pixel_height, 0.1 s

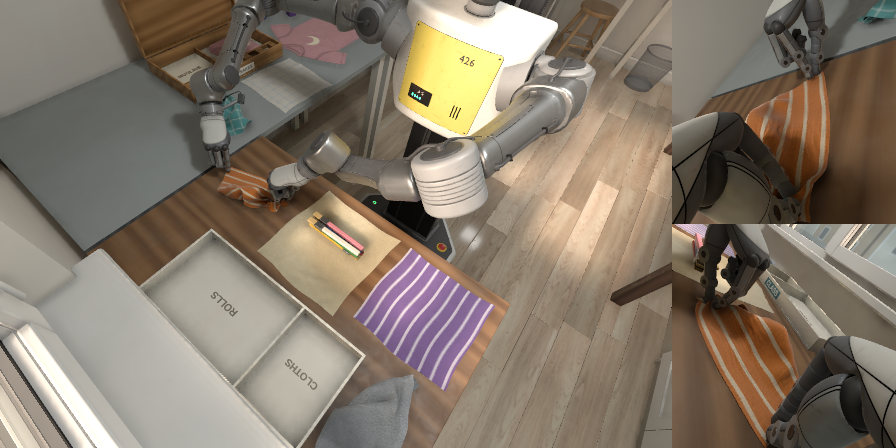R -283 755 702, 4 98 -22, 18 -22 -96, 0, tips 17 43 134, 18 56 136, 7 47 80, -11 44 71. L -102 758 596, -5 100 0, 100 5 4, 0, tips 18 -44 132, 19 -59 134, 7 -48 68, -11 -46 60. Base. Camera 774, 5 83 56, 100 -6 0

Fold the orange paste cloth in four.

R226167018498502499500t500499500i499504501m500500499r500500499 L283197013500500500501t501485494i502515494m500500500r500501501 B500500500
